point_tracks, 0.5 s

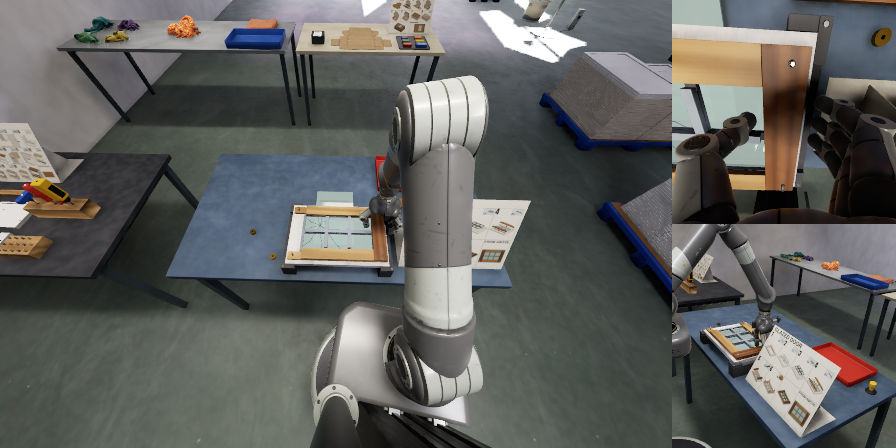R 177 1 924, 0 55 84, 100 2 -2, 75, tips 0 -50 176, 30 48 178, 0 48 178, -30 48 178. Base. Head 11 57. Camera 1680, 0 -54 -84
0: (383.2, 205.4, 0.823)
1: (366.4, 222.9, 0.925)
2: (389.5, 223.4, 0.923)
3: (0.000, -0.050, 0.176)
4: (0.030, 0.048, 0.178)
5: (0.000, 0.048, 0.178)
6: (-0.030, 0.048, 0.178)
base: (0.000, 0.000, 0.000)
head: (0.194, 0.996)

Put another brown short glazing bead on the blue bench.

0: (382.8, 205.3, 0.825)
1: (367.0, 222.8, 0.926)
2: (388.2, 223.4, 0.924)
3: (0.000, -0.046, 0.176)
4: (0.030, 0.044, 0.178)
5: (0.000, 0.044, 0.178)
6: (-0.030, 0.043, 0.178)
head: (0.193, 0.996)
